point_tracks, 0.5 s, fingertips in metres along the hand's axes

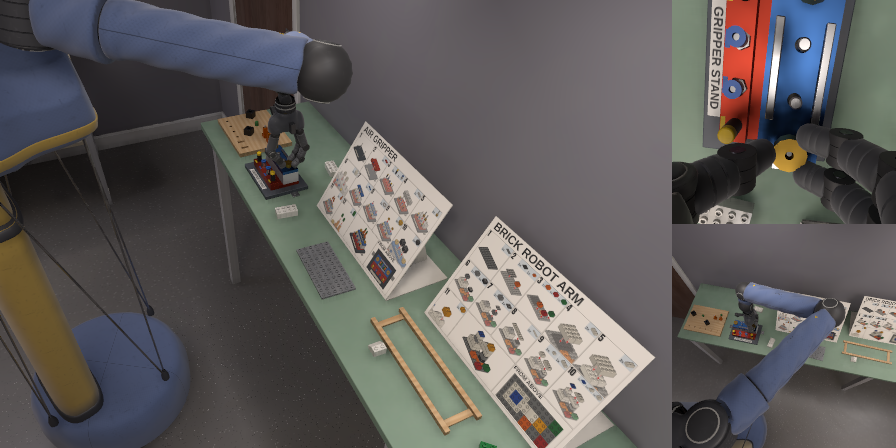R -151 -196 1620, -3 76 65, 86 -31 40, 14, tips 0 -18 176, 15 18 177, -15 18 177. Base. Camera 1004, 4 -76 -65
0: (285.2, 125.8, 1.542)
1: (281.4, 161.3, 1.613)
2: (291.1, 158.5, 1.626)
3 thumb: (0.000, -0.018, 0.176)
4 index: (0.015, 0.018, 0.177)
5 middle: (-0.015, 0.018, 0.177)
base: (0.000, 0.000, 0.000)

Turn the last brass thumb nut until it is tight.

0: (285.2, 125.0, 1.540)
1: (280.1, 160.9, 1.609)
2: (292.5, 157.3, 1.627)
3 thumb: (0.000, -0.023, 0.176)
4 index: (0.015, 0.023, 0.177)
5 middle: (-0.015, 0.023, 0.177)
